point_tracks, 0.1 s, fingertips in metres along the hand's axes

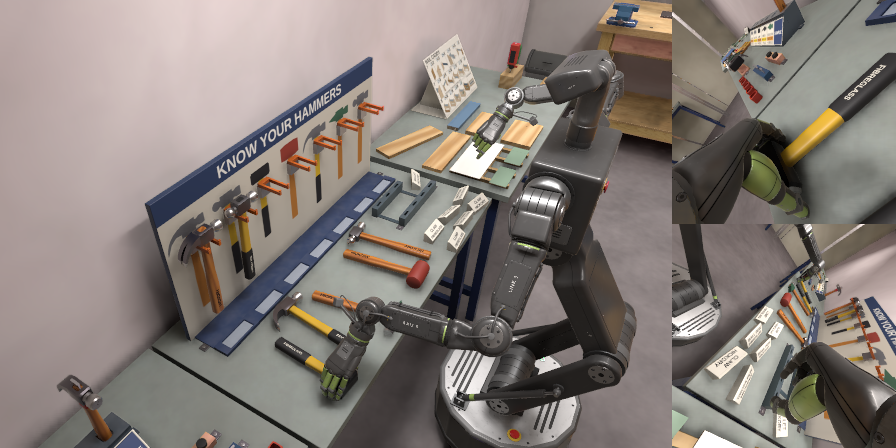R 535 -260 1891, -27 62 73, -53 54 -65, 17, tips 15 25 124, 16 69 125, 6 44 75, -10 40 66, -21 39 60. L 9 414 1359, 3 80 60, 72 -43 54, 92, tips 15 12 123, 21 -94 126, 4 -95 125, -12 -93 121, -28 -94 107. Base. Camera 1186, -2 -78 -62
0: (496.6, 127.7, 1.803)
1: (481.9, 150.2, 1.903)
2: (478.4, 154.7, 1.879)
3 thumb: (0.015, 0.025, 0.124)
4 index: (0.016, 0.069, 0.125)
5 middle: (0.006, 0.044, 0.075)
6 ring: (-0.010, 0.040, 0.066)
7 little: (-0.021, 0.039, 0.060)
10: (336.9, 349.5, 1.288)
11: (353.2, 366.9, 1.389)
12: (322.8, 392.1, 1.329)
13 thumb: (0.015, 0.012, 0.123)
14 index: (0.021, -0.094, 0.126)
15 middle: (0.004, -0.095, 0.125)
16 ring: (-0.012, -0.093, 0.121)
17 little: (-0.028, -0.094, 0.107)
base: (0.000, 0.000, 0.000)

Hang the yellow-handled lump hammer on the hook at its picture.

0: (496.6, 127.7, 1.803)
1: (481.9, 150.2, 1.903)
2: (478.4, 154.6, 1.879)
4 index: (0.015, 0.069, 0.125)
6 ring: (-0.010, 0.040, 0.065)
10: (337.0, 349.5, 1.288)
11: (353.0, 367.0, 1.389)
12: (323.1, 391.9, 1.330)
14 index: (0.021, -0.089, 0.126)
15 middle: (0.004, -0.096, 0.125)
16 ring: (-0.013, -0.093, 0.121)
17 little: (-0.028, -0.095, 0.108)
